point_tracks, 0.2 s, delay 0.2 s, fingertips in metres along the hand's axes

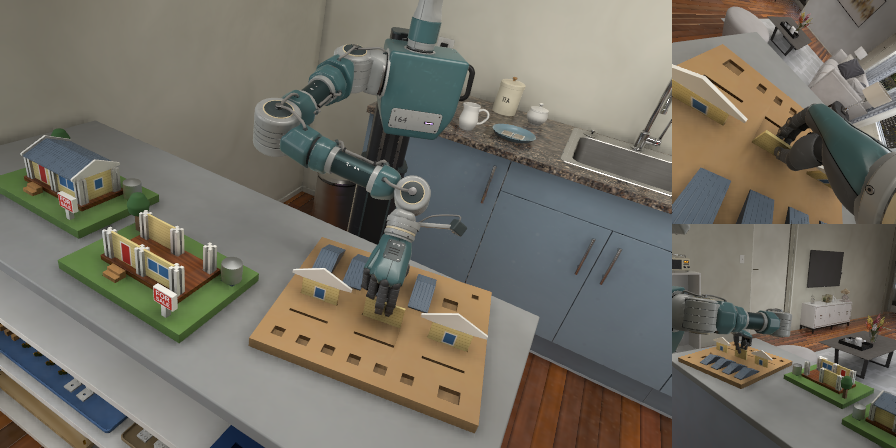R 97 162 943, -17 85 50, -32 43 -84, 2, tips 15 38 124, 24 55 125, 6 55 125, -10 40 63, -21 39 57. Base. Camera 1538, 15 -84 -53
0: (398.5, 255.4, 0.883)
1: (385.6, 302.2, 0.952)
2: (382.9, 308.7, 0.933)
3 thumb: (0.015, 0.038, 0.124)
4 index: (0.024, 0.055, 0.125)
5 middle: (0.006, 0.055, 0.125)
6 ring: (-0.010, 0.040, 0.063)
7 little: (-0.021, 0.039, 0.057)
base: (0.000, 0.000, 0.000)

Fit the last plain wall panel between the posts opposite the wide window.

0: (400.9, 238.8, 0.865)
1: (387.4, 288.1, 0.933)
2: (385.0, 293.8, 0.916)
3 thumb: (0.015, 0.041, 0.123)
4 index: (0.023, 0.054, 0.125)
5 middle: (0.006, 0.054, 0.125)
6 ring: (-0.010, 0.041, 0.063)
7 little: (-0.021, 0.039, 0.056)
